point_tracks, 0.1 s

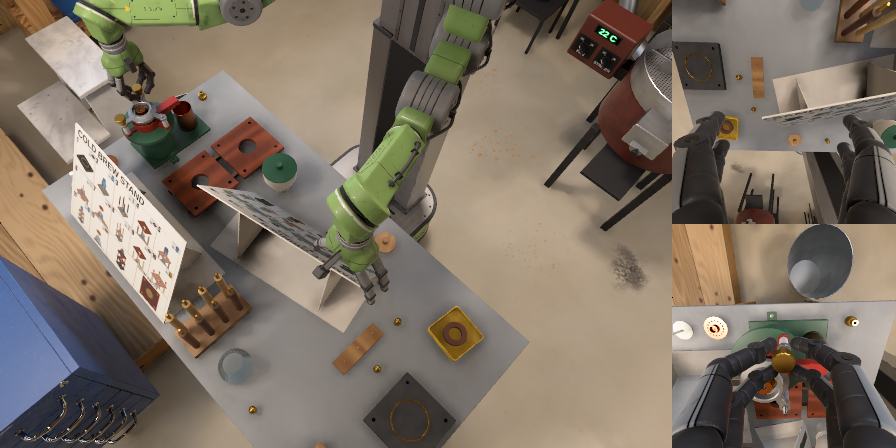R -524 -357 1272, -2 43 90, 71 -63 31, 14, tips 18 -15 147, 18 15 146, -18 15 146, -18 -15 147. L 27 81 930, -2 43 90, -70 -65 29, 126, tips 18 74 147, 18 -74 147, -18 -74 147, -18 74 147. Base. Camera 1188, 3 -43 -90
0: (119.2, 54.2, 1.163)
1: (131.1, 91.5, 1.266)
2: (142.0, 84.5, 1.277)
3: (0.018, -0.015, 0.147)
4: (0.018, 0.015, 0.146)
5: (-0.018, 0.015, 0.146)
6: (-0.018, -0.015, 0.147)
10: (352.4, 240.8, 0.821)
11: (322.7, 240.0, 0.951)
12: (376.2, 291.5, 0.909)
13: (0.018, 0.074, 0.147)
14: (0.018, -0.074, 0.147)
15: (-0.018, -0.074, 0.147)
16: (-0.018, 0.074, 0.147)
base: (0.000, 0.000, 0.000)

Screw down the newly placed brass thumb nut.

0: (119.5, 54.3, 1.163)
1: (134.0, 92.9, 1.264)
2: (139.8, 83.2, 1.279)
3: (0.018, -0.015, 0.146)
6: (-0.018, -0.015, 0.146)
10: (352.4, 240.7, 0.821)
11: (322.7, 240.0, 0.951)
12: (376.2, 291.4, 0.909)
